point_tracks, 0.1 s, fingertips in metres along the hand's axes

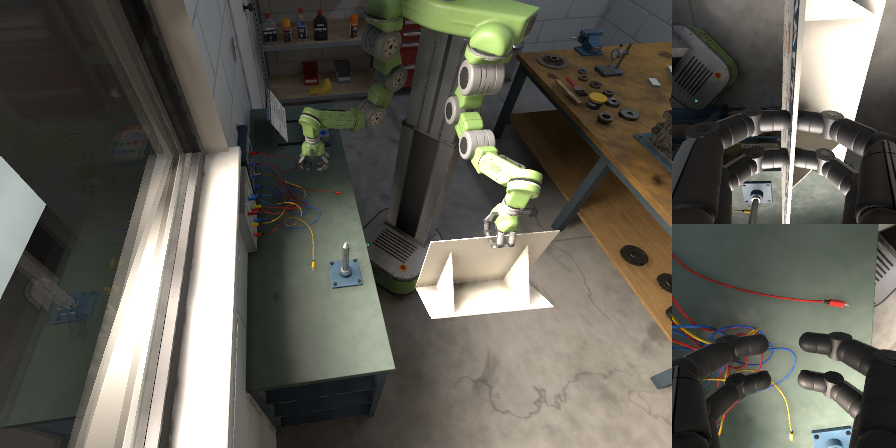R -92 -241 1583, 1 63 78, 100 2 -3, 23, tips 18 -19 130, 18 20 131, -18 19 130, -18 -20 131. L 513 50 1184, 1 63 78, 10 77 -63, 0, tips 18 13 129, 18 -2 128, -18 -2 129, -18 13 129. Base. Camera 1250, -1 -63 -78
0: (312.2, 145.5, 1.490)
1: (308.8, 167.4, 1.584)
2: (318.8, 167.6, 1.582)
3 thumb: (0.018, -0.019, 0.130)
4 index: (0.018, 0.020, 0.131)
5 middle: (-0.018, 0.019, 0.130)
6 ring: (-0.018, -0.020, 0.131)
10: (506.1, 214.4, 1.091)
11: (494.2, 240.9, 1.178)
12: (491.9, 236.0, 1.190)
13 thumb: (0.018, 0.013, 0.129)
14 index: (0.018, -0.002, 0.128)
15 middle: (-0.018, -0.002, 0.129)
16 ring: (-0.018, 0.013, 0.129)
base: (0.000, 0.000, 0.000)

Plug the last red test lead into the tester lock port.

0: (312.1, 145.5, 1.489)
1: (308.8, 167.3, 1.583)
2: (318.7, 167.5, 1.582)
5 middle: (-0.018, 0.020, 0.130)
10: (506.3, 214.0, 1.090)
11: (494.4, 240.7, 1.176)
12: (492.0, 235.8, 1.189)
13 thumb: (0.018, 0.002, 0.122)
14 index: (0.018, 0.014, 0.115)
15 middle: (-0.018, 0.014, 0.116)
16 ring: (-0.018, -0.005, 0.116)
